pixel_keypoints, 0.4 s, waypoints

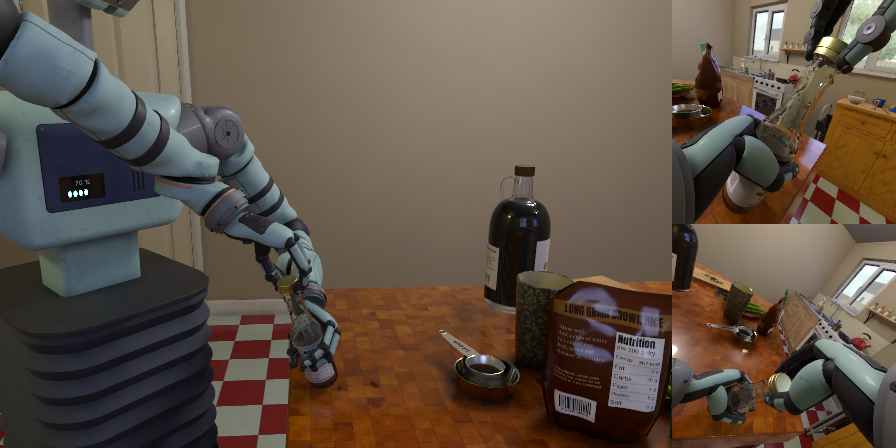R -64 82 690, 25 90 36, 88 -6 -47, 22, tips 12 21 104, 18 54 105, 3 56 105. L -50 201 715, -37 69 -62, -87 -1 50, 4, tips 13 -27 101, 18 -48 102, 4 -40 99. Camera 429, 0 -97 -25

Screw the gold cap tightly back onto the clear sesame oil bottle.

R428470502446588496462588507t501514496i499493497m501493498 L496612503460708501471711504t505468484i499513496m501508495
